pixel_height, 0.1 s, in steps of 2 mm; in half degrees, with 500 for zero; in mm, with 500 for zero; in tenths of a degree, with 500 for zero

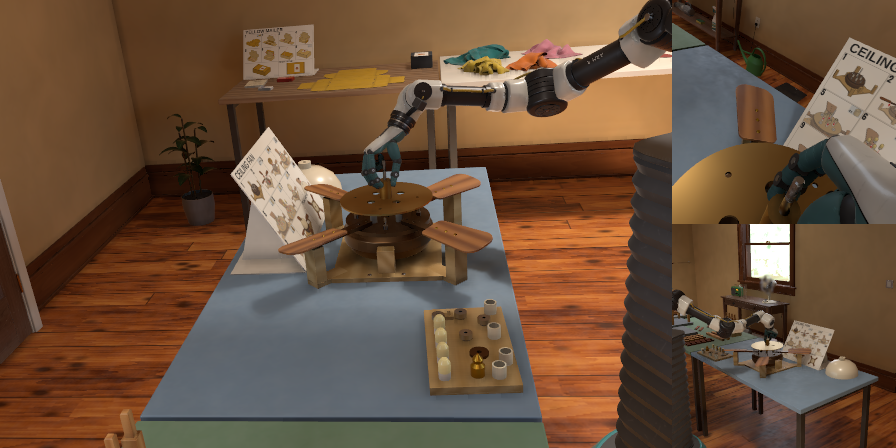R 68 573 1637, 5 93 -36, -98 -3 -21, 19, tips 17 30 124, 25 61 125, 8 65 125, -10 43 56, -22 42 51. Base. Camera 1524, -4 38 92, 100 9 0

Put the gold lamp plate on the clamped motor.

R384181476500507500485t504536483i496485494m497480491r500500500l501500500
